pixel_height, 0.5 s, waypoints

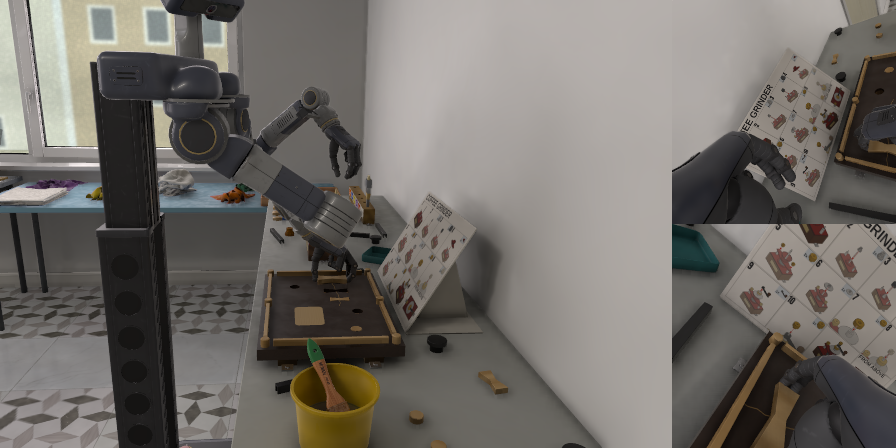R 0 496 1283, 0 100 0, 100 0 9, 73, tips 15 4 125, 24 91 126, 6 92 125, -10 43 56, -22 41 51. L 27 245 1463, 1 100 0, -82 1 57, 21, tips 15 -29 124, 24 -65 126, 7 -65 126, -10 -40 66, -21 -39 60. Base. Camera 555, 1 26 96, 100 -2 0

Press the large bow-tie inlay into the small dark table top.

R331276057501500501485t501524499i499489500m499488499r500500500l500500500 L342172311500500500499t500500500i499501500m500500500r500500500l500500500 B500499500
